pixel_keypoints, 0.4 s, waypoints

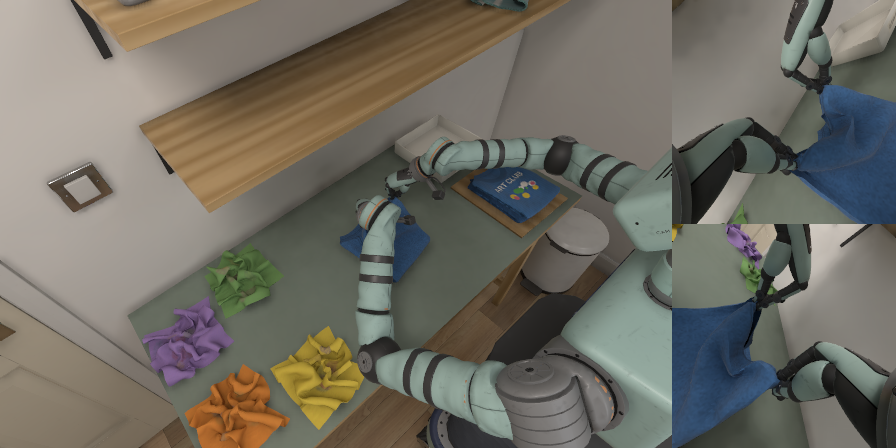R 164 -77 1063, 4 46 89, -99 -11 10, 0, tips 11 38 104, 19 44 106, 3 36 104. L 77 -1 1006, 2 54 84, 32 80 -51, 0, tips 14 -39 105, 19 -44 106, 3 -38 105. Base. Camera 1720, -7 -62 -78

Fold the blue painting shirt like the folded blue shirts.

R557420523558457521548455522t507534479i497475486m502490493 L523456525521503518519495518t505464477i494528484m502513492 B500500500
